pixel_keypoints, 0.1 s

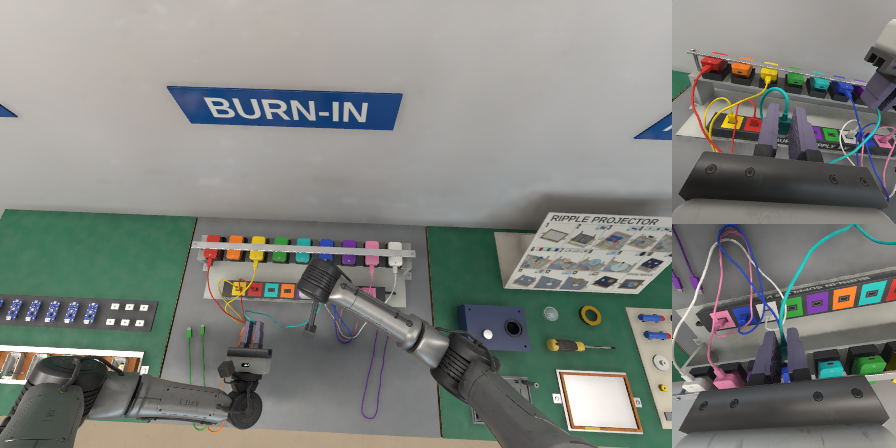R -36 179 754, -1 37 93, -100 -5 1, 11. L -204 257 724, 4 -91 42, 100 4 -2, 15. Base. Head 0 69. Camera 942, 0 -36 -93

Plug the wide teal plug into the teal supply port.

R480588516486600514478599514 L416709568427635564420635563 B500500500
